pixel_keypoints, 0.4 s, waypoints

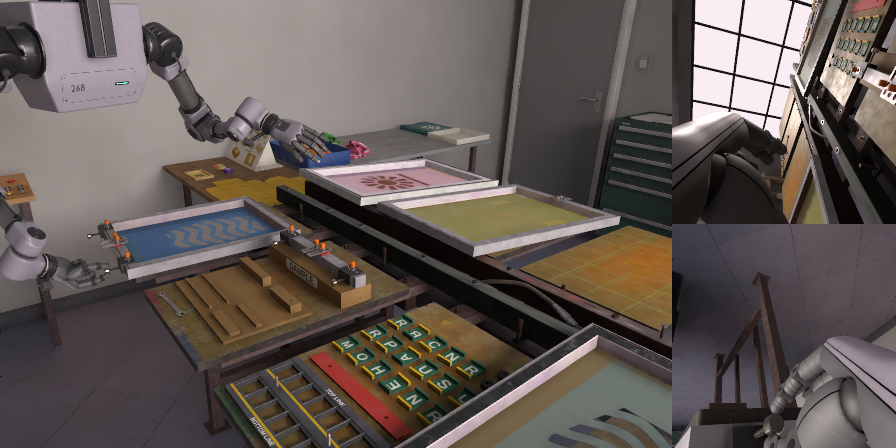R -647 130 1464, 84 -21 50, -29 60 74, 10, tips 13 28 124, 22 61 125, 5 45 62, -12 43 55, -28 41 50. L -80 -195 1557, 65 62 44, -52 -6 85, 96, tips 15 12 123, 26 -105 124, 5 -106 125, -16 -106 122, -40 -102 103. Base. Camera 668, 0 -93 -36

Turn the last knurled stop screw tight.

R222587501268560506271579495t501500500i500502500m500500507r500497507l501497506 L444359500
